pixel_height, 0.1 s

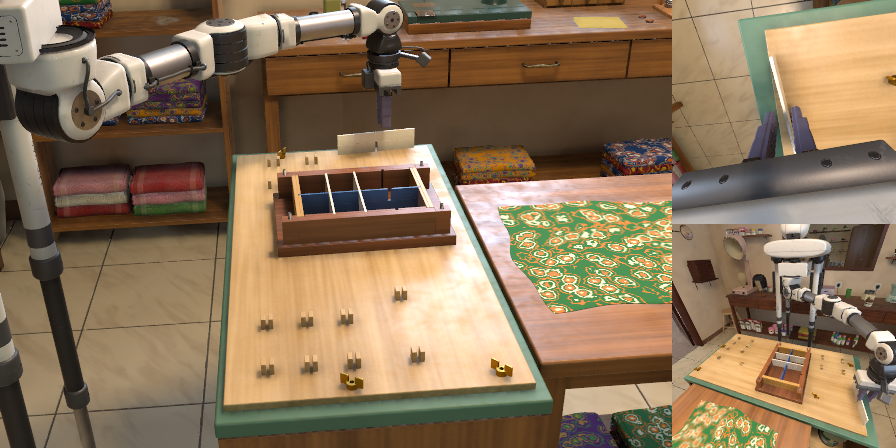R 87 661 1734, 0 100 0, 20 0 -98, 20. Base. Camera 743, -1 46 89, 100 2 0

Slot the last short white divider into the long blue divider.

R383125069500500500500 B500500500
